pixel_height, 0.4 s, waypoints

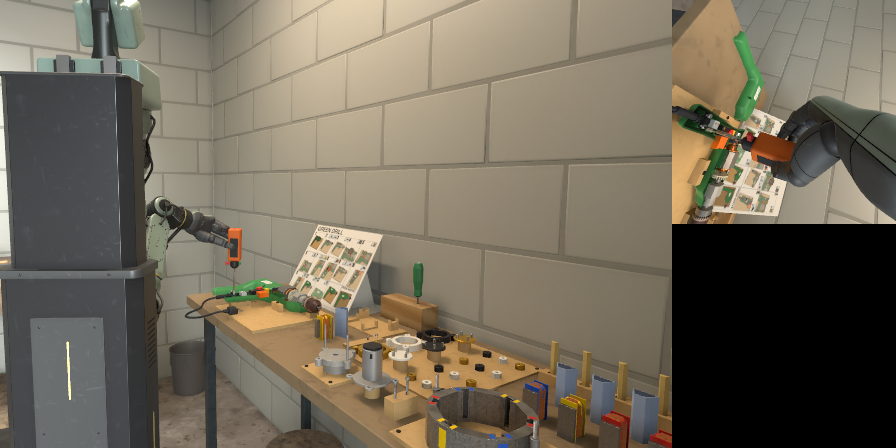R -352 210 1539, 88 47 6, -6 -2 100, 35, tips 17 28 148, 30 83 150, 7 83 150, -13 52 67. Base. Camera 431, 0 9 100, 100 -1 0

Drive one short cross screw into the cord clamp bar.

R230247210498500501485t506537487i499482495m500481492r500500500 B500500500
